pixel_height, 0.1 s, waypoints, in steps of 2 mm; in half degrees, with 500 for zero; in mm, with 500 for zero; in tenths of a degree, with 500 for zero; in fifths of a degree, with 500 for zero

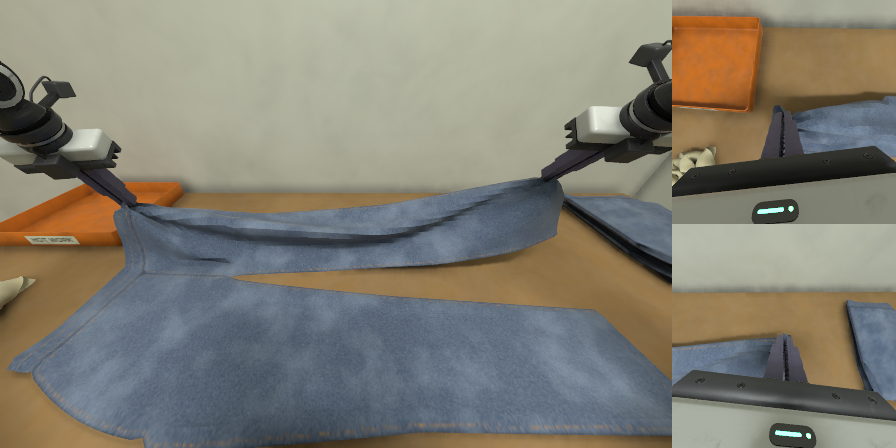R 464 186 457, 13 75 65, 98 1 -20, 4. L -465 241 437, -9 89 45, 98 0 21, 3. Base. Head 0 35. Camera 1202, 0 57 82, 100 0 0

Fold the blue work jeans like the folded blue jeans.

R552171508500500499496 L125198481500501501499 B471500500 E499500
